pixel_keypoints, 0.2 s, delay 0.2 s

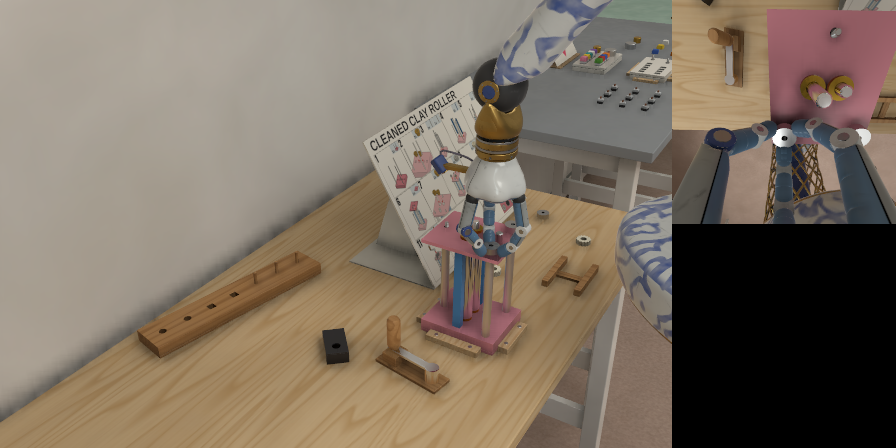R 236 32 1137, 5 88 48, 90 -24 36, 20, tips 0 -17 146, 16 9 146, -16 9 146. Base. Camera 785, -5 -87 -48

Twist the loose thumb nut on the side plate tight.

R657416498649534489657515506t500498501i503501501m498502500 B500500500
